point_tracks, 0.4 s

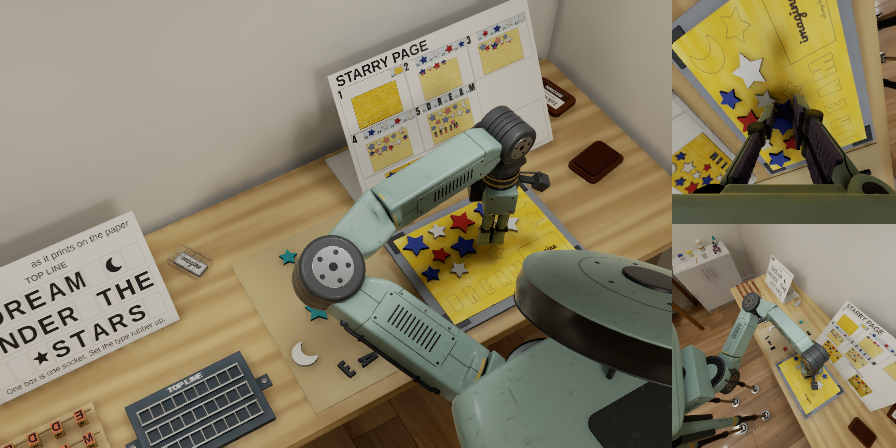R 273 9 1512, 4 60 80, 3 80 -60, 22. Base. Camera 2147, -5 -60 -80
0: (496.3, 185.2, 1.416)
1: (487.3, 218.6, 1.525)
2: (490.6, 237.6, 1.500)
base: (0.000, 0.000, 0.000)

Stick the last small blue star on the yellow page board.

0: (534.3, 165.7, 1.450)
1: (522.5, 200.5, 1.557)
2: (527.5, 216.7, 1.535)
